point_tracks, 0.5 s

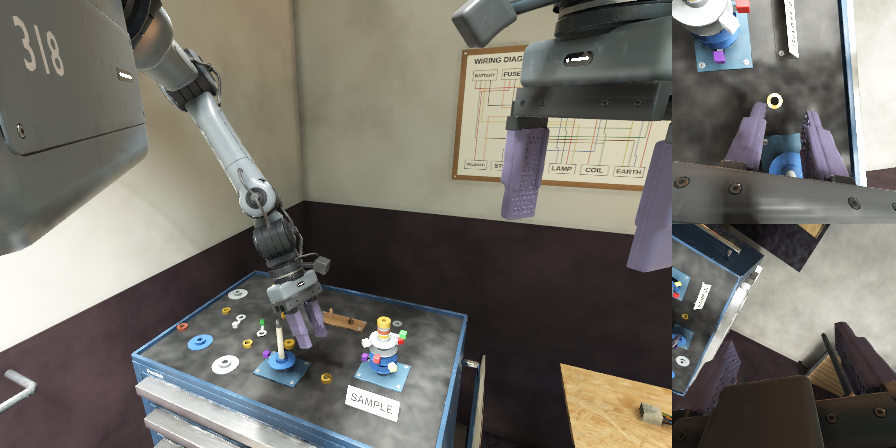R 173 -1 257, 3 94 33, 31 30 -90, 94. L -47 223 704, 36 93 2, -64 26 -72, 35. Base. Camera 542, -3 -94 -33
0: (612.0, 36.3, 0.218)
1: (514.2, 201.4, 0.309)
2: (663.6, 250.3, 0.206)
10: (289.7, 278.9, 0.702)
11: (301.6, 342.1, 0.684)
12: (320.8, 328.5, 0.724)
base: (0.000, 0.000, 0.000)

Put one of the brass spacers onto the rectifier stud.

0: (611.5, 36.6, 0.218)
1: (513.7, 201.4, 0.309)
2: (662.7, 250.5, 0.206)
10: (303.2, 306.1, 0.712)
11: (315.3, 368.9, 0.695)
12: (333.4, 354.1, 0.735)
